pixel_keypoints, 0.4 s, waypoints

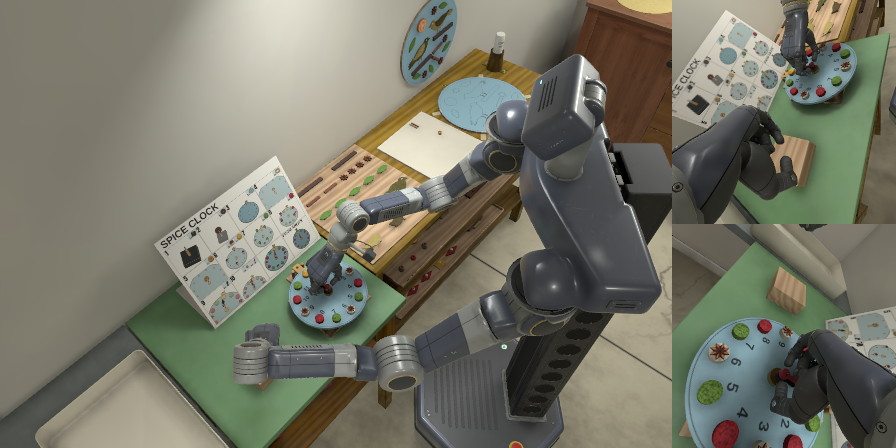R -25 178 1452, 7 63 77, -80 50 -34, 12, tips 17 28 106, 18 67 108, 6 43 74, -10 41 64, -21 39 58. L -141 307 1234, 7 63 77, 6 77 -63, 9, tips 17 -30 106, 18 -64 108, 7 -44 74, -10 -40 66, -21 -39 60. Base. Camera 1296, -7 -63 -77

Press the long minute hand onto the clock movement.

R487553492t500500500i500500500m500500500r500500502l500500501 L431657500439703498439682502t500500500i500500500m500500500r500500500l500500500 B500500500
